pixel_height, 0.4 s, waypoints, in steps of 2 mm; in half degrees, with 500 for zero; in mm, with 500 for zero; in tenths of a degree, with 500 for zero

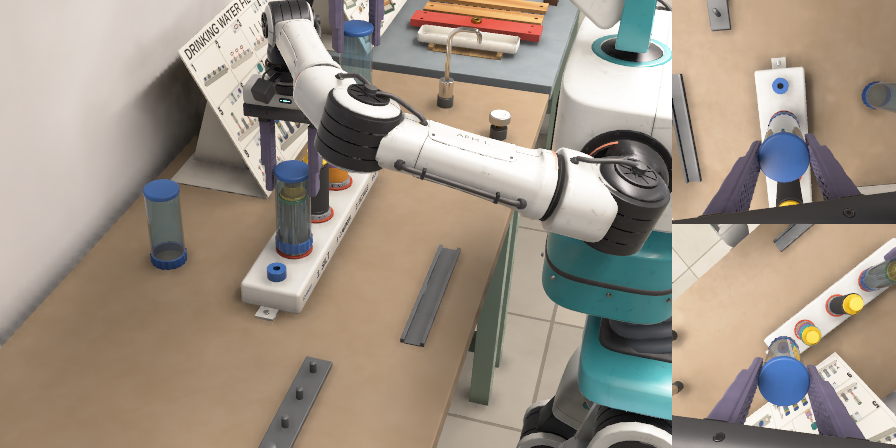R 35 663 1519, 1 100 0, -91 1 -42, 56. L -64 786 1268, 0 100 0, -97 0 25, 56. Base. Camera 1807, 0 56 83, 100 0 0

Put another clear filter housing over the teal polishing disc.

R336057568500488501490 L292184510500500500490 B500500500
